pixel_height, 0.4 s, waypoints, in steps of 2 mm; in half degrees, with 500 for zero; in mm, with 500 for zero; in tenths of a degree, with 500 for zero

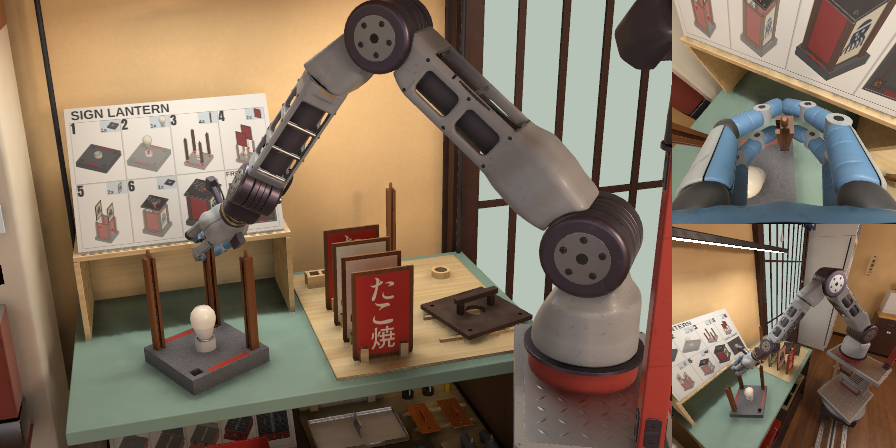R -279 613 1515, -50 64 58, 75 -1 66, 0, tips 18 -7 144, 18 5 142, -18 14 146, -18 -14 146. Base. Camera 1621, -1 36 93, 100 3 0

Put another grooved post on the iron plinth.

R204245503501500500503t500493501i500508502m500498498r500502498 B500500500
